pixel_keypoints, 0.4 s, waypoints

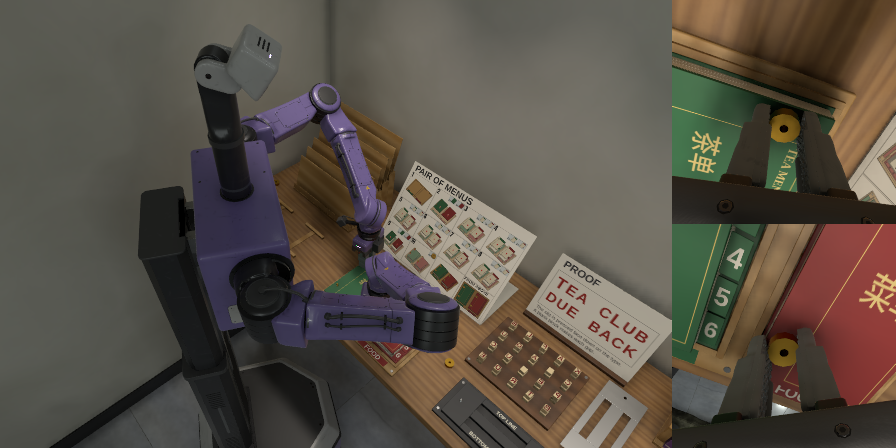R 114 257 1320, 0 70 72, 98 14 -14, 23. L 94 112 1461, 0 70 72, 63 -56 54, 24. Base. Camera 1177, 0 -70 -72

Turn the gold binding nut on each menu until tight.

R543599500537631506543646494 L532513500536555490524553509 B500500500
